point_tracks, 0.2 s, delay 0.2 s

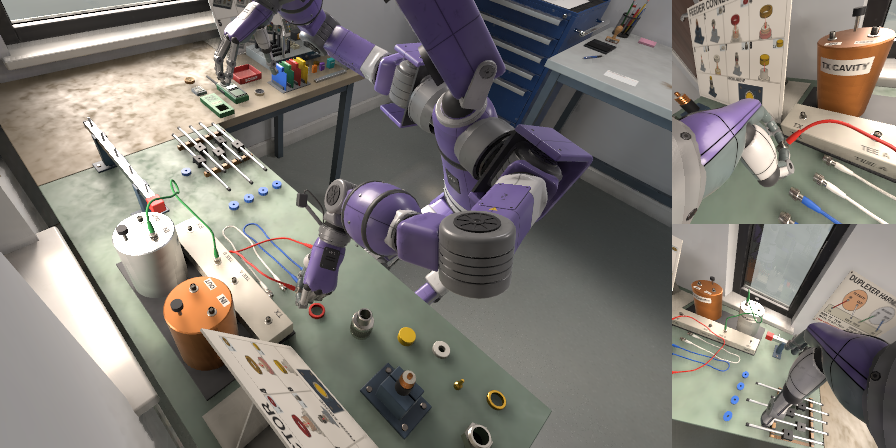R -189 -332 841, -3 76 65, -81 36 -46, 96, tips 15 -12 123, 21 106 124, 4 106 125, -13 107 122. L -77 145 778, -45 61 65, -2 -73 68, 2, tips 18 -34 106, 18 -57 108, 7 -45 63, -10 -43 56. Base. Camera 720, 11 -68 -73
0: (242.7, 13.0, 0.764)
1: (272.9, 69.0, 0.868)
2: (225.0, 78.3, 0.815)
3: (0.015, -0.012, 0.123)
4: (0.021, 0.106, 0.124)
5: (0.004, 0.106, 0.125)
6: (-0.013, 0.107, 0.122)
10: (322.6, 261.8, 0.700)
11: (297.7, 289.1, 0.786)
12: (297.2, 298.4, 0.771)
13: (0.018, -0.034, 0.106)
14: (0.018, -0.057, 0.108)
15: (0.007, -0.045, 0.063)
16: (-0.010, -0.043, 0.056)
base: (0.000, 0.000, 0.000)

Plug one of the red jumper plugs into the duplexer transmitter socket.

0: (242.6, 12.7, 0.763)
1: (272.8, 68.7, 0.867)
2: (224.9, 78.1, 0.814)
10: (325.6, 281.2, 0.673)
11: (285.3, 304.4, 0.743)
12: (284.8, 313.7, 0.729)
13: (0.019, -0.044, 0.101)
14: (0.020, -0.047, 0.102)
16: (-0.010, -0.042, 0.056)
